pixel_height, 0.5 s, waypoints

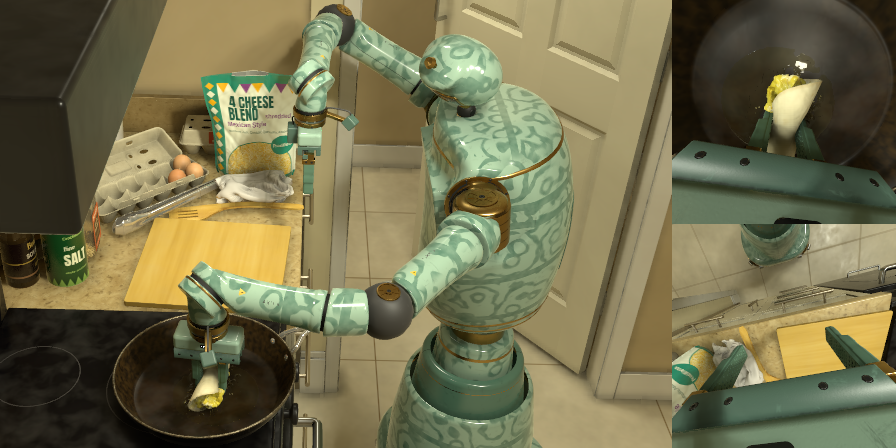R -13 1015 1690, 0 100 0, 1 0 -100, 110. L -167 1152 1197, 0 100 0, -99 0 12, 30. Camera 1171, 2 56 83, 100 -4 0

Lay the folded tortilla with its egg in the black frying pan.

R307172156 L212383019501500501514
